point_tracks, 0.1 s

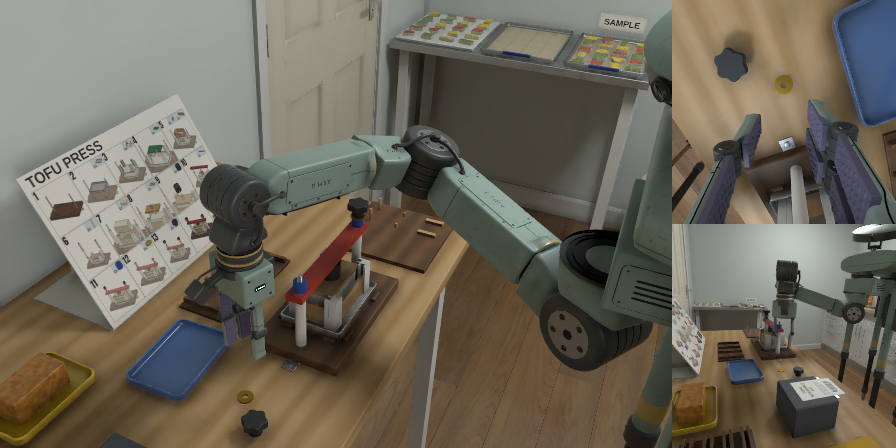R -132 170 1005, -1 84 54, -68 -40 62, 40. Base. Camera 802, 1 -84 -54
0: (240.8, 273.0, 0.941)
1: (258.6, 348.0, 0.987)
2: (234.7, 327.6, 1.024)
base: (0.000, 0.000, 0.000)

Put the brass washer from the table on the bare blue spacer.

0: (238.6, 298.0, 0.955)
1: (257.8, 369.1, 1.005)
2: (229.6, 351.2, 1.036)
